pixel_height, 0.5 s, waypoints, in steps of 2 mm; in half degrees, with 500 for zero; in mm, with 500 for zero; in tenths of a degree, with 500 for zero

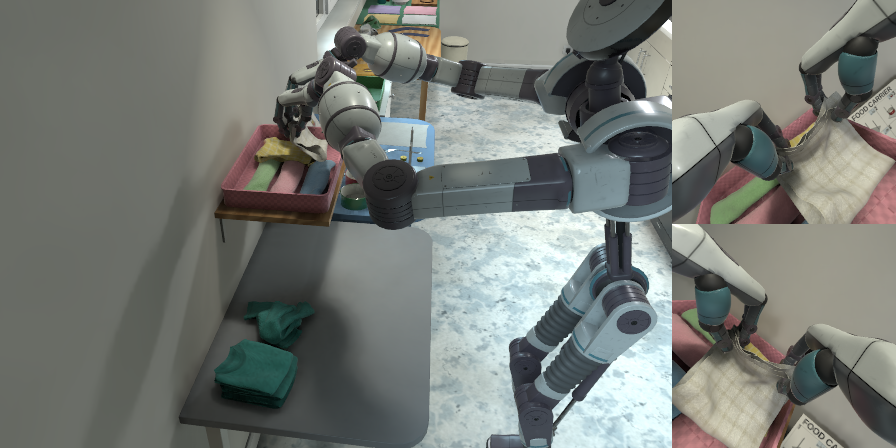R -116 696 1671, -19 98 -11, -97 -21 -12, 0, tips 23 52 151, 31 71 155, 6 71 154. L -135 702 1547, -15 98 15, 90 19 -38, 0, tips 23 -45 154, 32 -65 156, 5 -65 155. Base. Camera 1892, -1 56 83, 100 1 0

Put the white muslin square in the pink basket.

R286116587500500497500t503524489i498479491m500490495 L277133587499500497500t503464484i496524489m501511494 B500500500
